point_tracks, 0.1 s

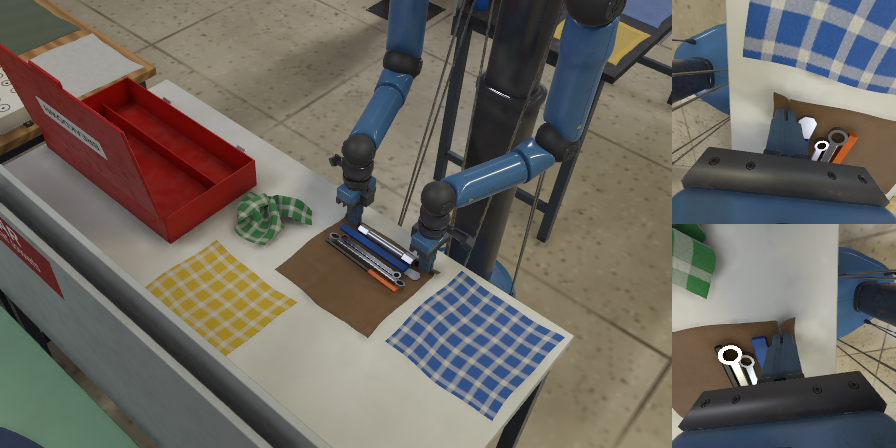R 48 -15 1797, -2 69 72, 67 -52 52, 2. L 215 98 1695, -3 69 72, -67 52 -52, 2. Base. Camera 1305, 3 -69 -72
0: (355.8, 182.5, 1.710)
1: (350.8, 219.5, 1.791)
2: (356.6, 214.9, 1.803)
10: (431.2, 229.8, 1.608)
11: (422.1, 266.7, 1.689)
12: (427.8, 261.5, 1.701)
base: (0.000, 0.000, 0.000)

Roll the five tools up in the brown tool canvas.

0: (354.6, 180.9, 1.701)
1: (350.0, 217.9, 1.783)
2: (355.2, 213.8, 1.793)
10: (430.3, 228.1, 1.598)
11: (421.3, 265.3, 1.679)
12: (427.1, 260.1, 1.691)
